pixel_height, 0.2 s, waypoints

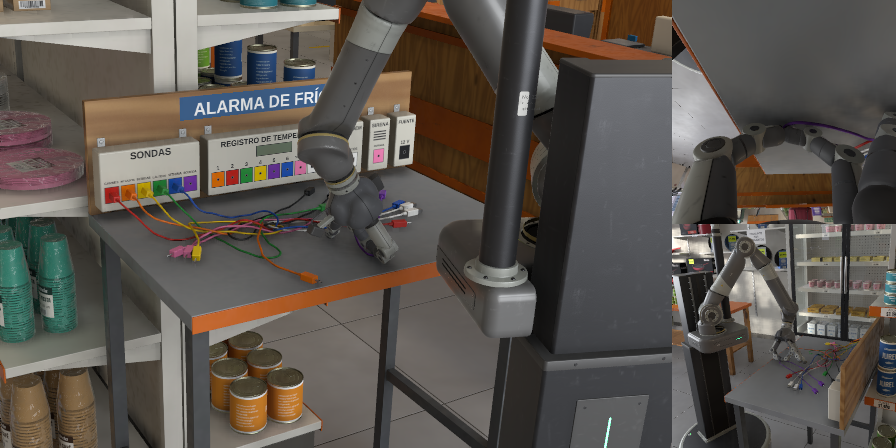R 109 677 1598, 41 87 29, -52 -4 86, 0, tips 0 -10 159, 30 124 157, 0 8 162, -30 126 156. Camera 687, 2 36 93, 100 -4 0

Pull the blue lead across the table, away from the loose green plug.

R377253009499500499500t500505496i500507493m500490494r500500500
